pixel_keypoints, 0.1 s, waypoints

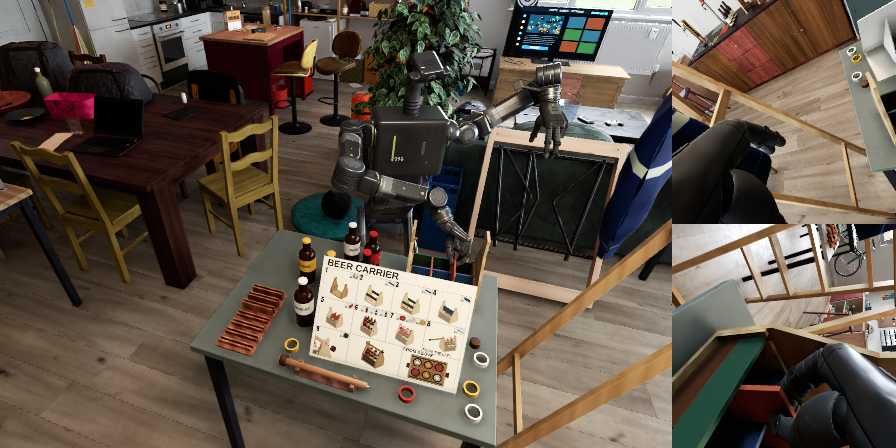R 402 126 1329, -16 98 7, 97 17 -18, 2, tips 14 38 124, 23 55 126, 6 55 125, -10 43 56, -22 42 51. L 662 -251 1273, -1 81 59, -6 -58 81, 96, tips 15 12 123, 24 -105 124, 6 -106 125, -10 -40 66, -21 -39 60. Base. Camera 993, 1 -81 -59

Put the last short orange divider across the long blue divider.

R623503501615554500618555502t501510497i499494498m500494497r500500500l501499501 L714329500693372500710395500t500500500i499500500m500500500r500500500l500499499 B500500500
